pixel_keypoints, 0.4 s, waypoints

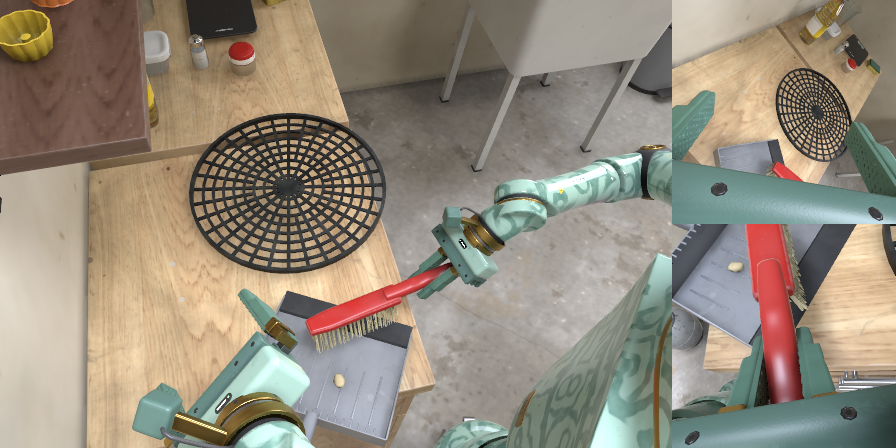R 144 103 947, -68 63 38, -39 -75 53, 22. L -123 121 544, -45 -32 83, 65 -76 6, 110. Camera 1817, 2 -55 -84

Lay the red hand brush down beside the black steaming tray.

R626519497573591504569577491 L414799499
